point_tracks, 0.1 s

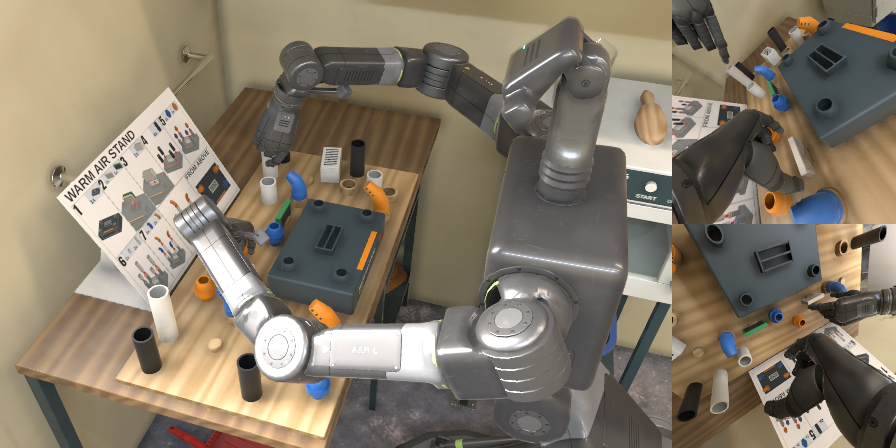R -136 -174 1401, -38 8 92, -11 98 -13, 52, tips 15 1 124, 15 93 125, 6 44 74, -10 40 66, -21 39 60. L -189 81 1324, -1 76 65, -28 62 -73, 53, tips 15 0 125, 15 -93 126, 6 -43 74, -10 -40 66, -22 -39 60. Base. Camera 1009, 0 -76 -65
0: (288.6, 129.1, 1.290)
1: (273.0, 124.7, 1.406)
2: (268.8, 157.5, 1.396)
3: (0.015, 0.001, 0.124)
4: (0.015, 0.093, 0.125)
5: (0.006, 0.044, 0.074)
6: (-0.010, 0.040, 0.066)
7: (-0.021, 0.039, 0.060)
10: (235.9, 217.7, 1.246)
11: (233.9, 275.7, 1.298)
12: (248.0, 251.2, 1.351)
13: (0.015, 0.000, 0.125)
14: (0.015, -0.093, 0.126)
15: (0.006, -0.043, 0.074)
16: (-0.010, -0.040, 0.066)
17: (-0.022, -0.039, 0.060)
base: (0.000, 0.000, 0.000)

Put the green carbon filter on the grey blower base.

0: (280.0, 120.6, 1.300)
1: (277.0, 134.9, 1.423)
2: (270.4, 163.8, 1.395)
7: (-0.020, 0.039, 0.060)
10: (235.8, 217.8, 1.246)
11: (233.9, 275.7, 1.298)
12: (248.0, 251.3, 1.351)
17: (-0.021, -0.039, 0.060)
